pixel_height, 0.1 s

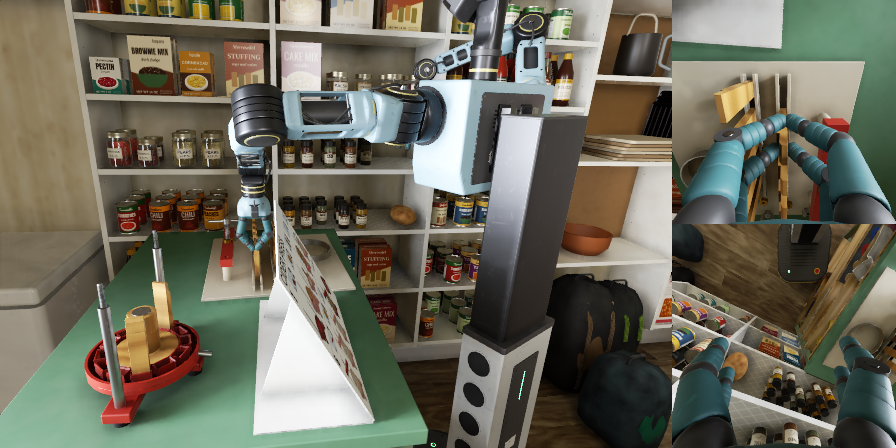R 270 149 1308, 0 100 0, -81 0 -59, 112, tips 19 -66 131, 19 66 131, -19 66 131, -19 -66 131. L -203 389 996, 0 100 0, -98 0 -21, 0, tips 18 7 128, 19 -4 128, -19 -11 130, -19 9 130. Base. Camera 507, 1 31 95, 100 -3 0

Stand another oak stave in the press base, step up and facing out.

R417143358 L254243118t500489494i500519489m500524486r500475485 B500500500
